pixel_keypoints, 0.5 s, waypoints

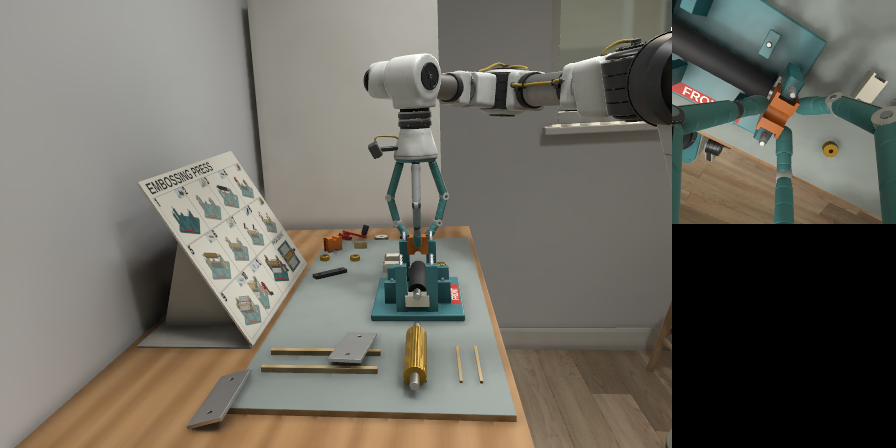R 152 26 1070, 5 98 21, 15 -22 97, 24, tips 0 -21 200, 15 9 199, -14 8 199. Base. Camera 379, -6 -97 -23

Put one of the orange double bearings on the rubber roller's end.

R579445505580542512580536499t500502500i500499500m500499500
